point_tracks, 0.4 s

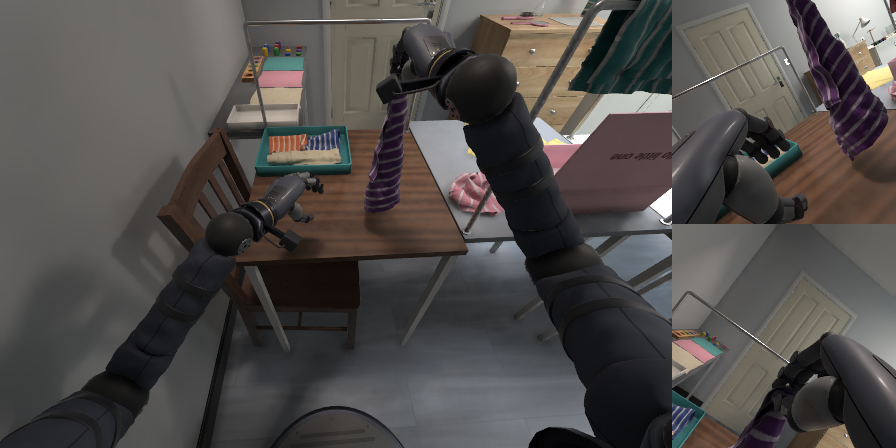R 115 -277 487, -13 -10 99, -12 -99 -11, 0, tips 16 44 122, 20 57 124, 4 55 124, -12 53 122, -27 55 110. L -52 -48 602, 41 16 90, -28 96 -4, 50, tips 15 -15 124, 21 -79 125, 4 -79 125, -13 -80 122, -28 -81 109. Base. Head -4 48. Camera 1348, 0 -67 -74
0: (428.2, 34.5, 0.368)
1: (397.4, 79.8, 0.488)
2: (396.4, 68.5, 0.485)
3: (0.016, 0.044, 0.122)
4: (0.020, 0.057, 0.124)
5: (0.004, 0.055, 0.124)
6: (-0.012, 0.053, 0.122)
7: (-0.027, 0.055, 0.110)
10: (281.5, 187.2, 0.494)
11: (308.3, 216.6, 0.600)
12: (316.9, 187.6, 0.603)
13: (0.015, -0.015, 0.124)
14: (0.021, -0.079, 0.125)
15: (0.004, -0.079, 0.125)
16: (-0.013, -0.080, 0.122)
17: (-0.028, -0.081, 0.109)
base: (0.000, 0.000, 0.000)
head: (-0.071, 0.838)

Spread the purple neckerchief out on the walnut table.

0: (428.0, 34.4, 0.368)
1: (397.2, 79.7, 0.487)
2: (396.2, 68.4, 0.485)
3: (0.017, 0.049, 0.120)
4: (0.020, 0.052, 0.123)
5: (0.004, 0.054, 0.123)
10: (291.3, 180.6, 0.501)
11: (323.9, 211.0, 0.597)
12: (325.8, 181.4, 0.608)
13: (0.015, -0.014, 0.124)
